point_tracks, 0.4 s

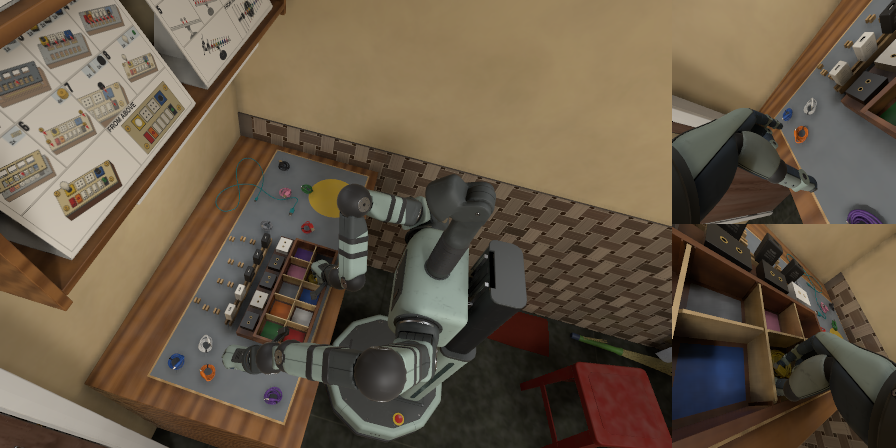R -63 190 1334, -11 58 81, -47 -75 47, 8, tips 13 24 104, 13 52 106, 6 37 56, -8 36 49. L -250 363 1030, -10 57 81, 96 28 -8, 55, tips 12 6 104, 12 -87 104, 5 -36 63, -8 -34 55. Base. Camera 1224, 10 -58 -81
0: (319.1, 261.3, 1.237)
1: (318.3, 282.1, 1.328)
2: (314.6, 275.5, 1.341)
3: (0.013, 0.024, 0.104)
4: (0.013, 0.052, 0.106)
5: (0.006, 0.037, 0.056)
6: (-0.008, 0.036, 0.049)
10: (235.0, 346.2, 0.932)
11: (253.2, 365.2, 1.027)
12: (226.7, 356.3, 1.033)
13: (0.012, 0.006, 0.104)
14: (0.012, -0.087, 0.104)
15: (0.005, -0.036, 0.063)
16: (-0.008, -0.034, 0.055)
base: (0.000, 0.000, 0.000)

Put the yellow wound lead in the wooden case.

0: (319.1, 261.6, 1.236)
1: (318.4, 282.7, 1.326)
2: (314.4, 275.4, 1.340)
3: (0.013, 0.022, 0.104)
4: (0.013, 0.054, 0.106)
10: (248.2, 364.2, 0.941)
11: (258.3, 383.8, 1.030)
12: (245.6, 370.1, 1.047)
13: (0.013, -0.012, 0.105)
14: (0.013, -0.070, 0.105)
15: (0.005, -0.037, 0.064)
